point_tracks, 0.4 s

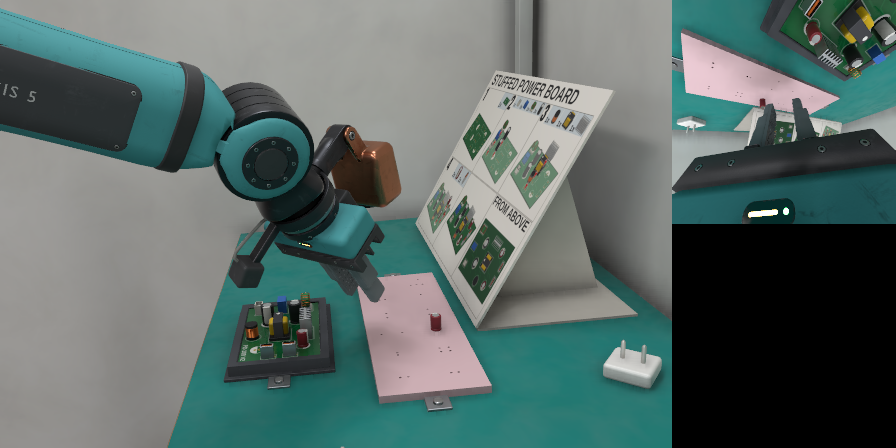R 28 68 677, 44 63 64, -75 -14 65, 25. Camera 344, -8 -95 -29
0: (310.0, 215.7, 0.600)
1: (376.2, 288.9, 0.663)
2: (344.9, 280.7, 0.692)

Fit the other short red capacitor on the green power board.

0: (357.8, 210.6, 0.640)
1: (430.5, 288.6, 0.673)
2: (410.6, 275.8, 0.712)
